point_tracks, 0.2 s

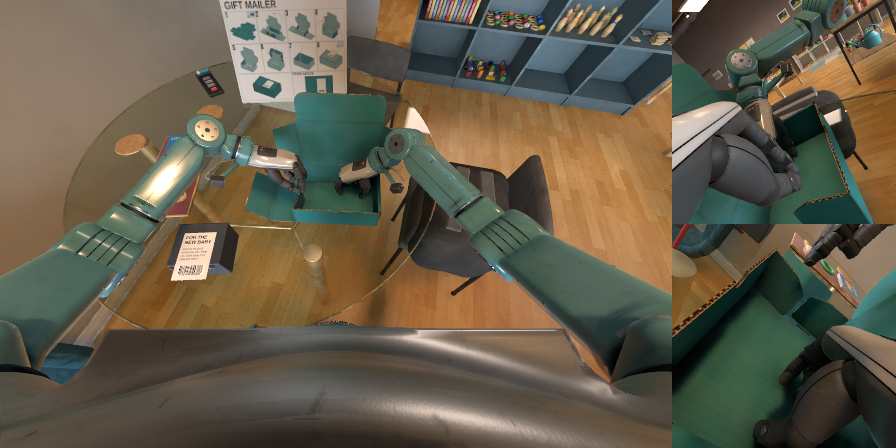R 45 -89 668, 0 47 88, -98 -17 9, 28, tips 15 17 124, 15 77 125, 6 43 74. L -94 -91 571, 36 54 76, -93 29 23, 0, tips 15 -41 124, 17 -53 126, 6 -44 68. Base. Head 0 62. Camera 564, 0 -47 -88
0: (353.2, 165.0, 0.562)
1: (358.2, 194.3, 0.666)
2: (342.2, 191.7, 0.670)
3: (0.015, 0.017, 0.124)
4: (0.015, 0.077, 0.125)
5: (0.006, 0.043, 0.074)
10: (271.3, 150.4, 0.480)
11: (294.8, 188.7, 0.574)
12: (301.8, 186.2, 0.569)
13: (0.015, -0.041, 0.124)
14: (0.017, -0.053, 0.126)
15: (0.006, -0.044, 0.068)
base: (0.000, 0.000, 0.000)
head: (-0.001, 1.080)

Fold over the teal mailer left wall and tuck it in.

0: (352.9, 168.6, 0.573)
1: (357.6, 197.0, 0.677)
2: (342.8, 194.6, 0.681)
3: (0.014, 0.022, 0.124)
4: (0.014, 0.082, 0.126)
5: (0.006, 0.044, 0.074)
10: (248.6, 145.3, 0.484)
11: (278.2, 183.4, 0.576)
12: (284.6, 179.2, 0.574)
13: (0.015, -0.043, 0.123)
14: (0.018, -0.050, 0.125)
